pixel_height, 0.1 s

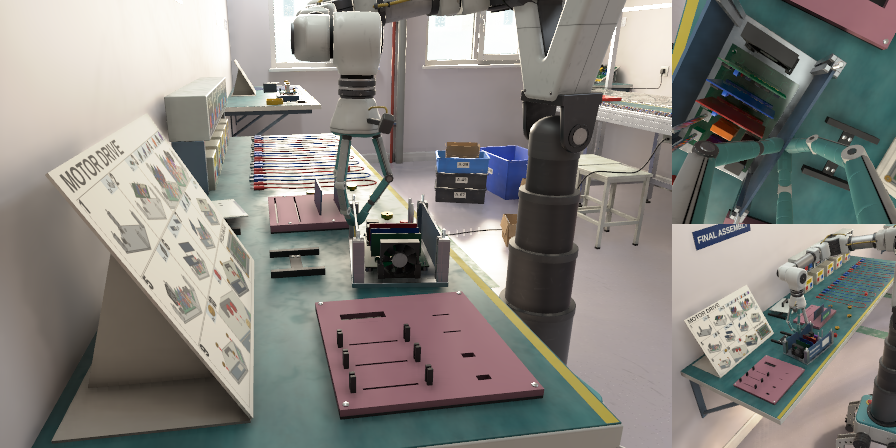R 29 280 859, -2 100 -1, -100 -2 -3, 0, tips 0 -6 198, 3 4 199, -4 4 198. Base. Camera 361, 0 32 95, 100 1 0

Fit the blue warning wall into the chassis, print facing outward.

R354221075500500500553t500530485i464478476m536478478
